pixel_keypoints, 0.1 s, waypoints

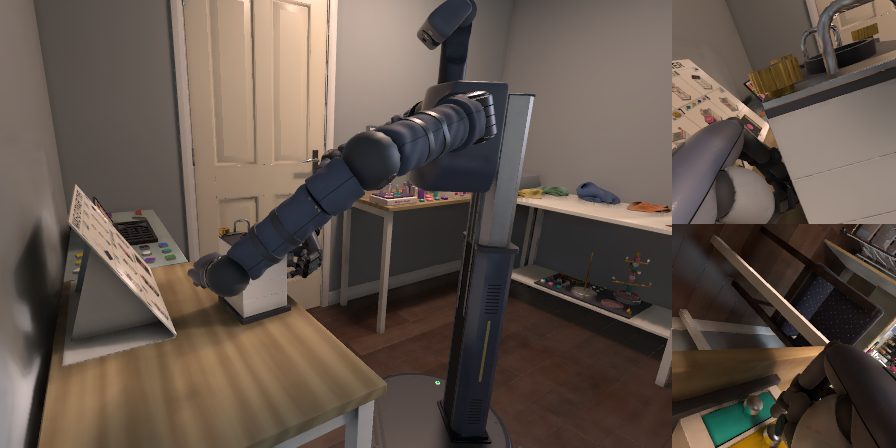R -123 127 950, -65 47 -60, 70 67 -23, 0, tips 21 44 81, 17 49 125, 6 43 74, -10 40 66, -22 38 60. L -259 141 842, -9 63 77, 64 63 -44, 0, tips 15 -41 124, 23 -50 125, 7 -50 125, -10 -41 61, -21 -40 55. Base. Camera 437, 3 -96 -26

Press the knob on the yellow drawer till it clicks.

R482531494448562495453570495t500500500i500499500m500500500r500500500l500500501 L378545500388594500384585500t500496499i500502499m500502499r500500500l500500500 B500500500
